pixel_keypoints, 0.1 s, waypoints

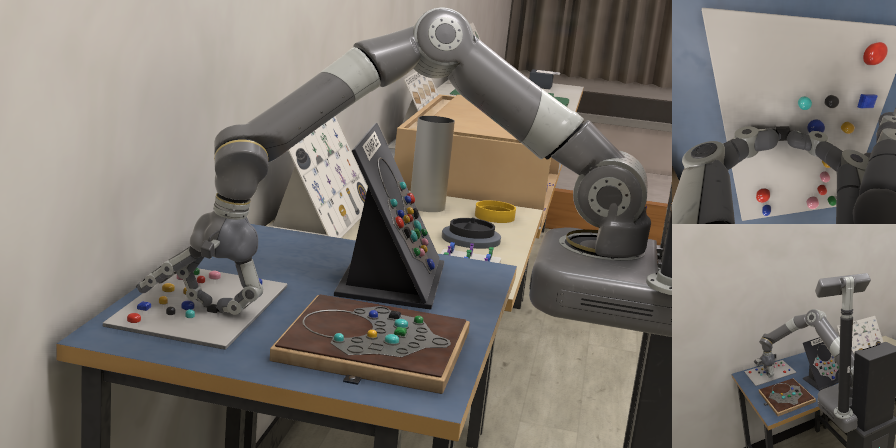R -214 143 1777, -21 92 32, -93 -28 22, 10, tips 0 -19 158, 30 121 160, 0 14 160, -30 120 161. Camera 1525, 8 -95 -29

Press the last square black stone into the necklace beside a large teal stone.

R389522499383619500372614498t500502499i500494504m500495498r500499501
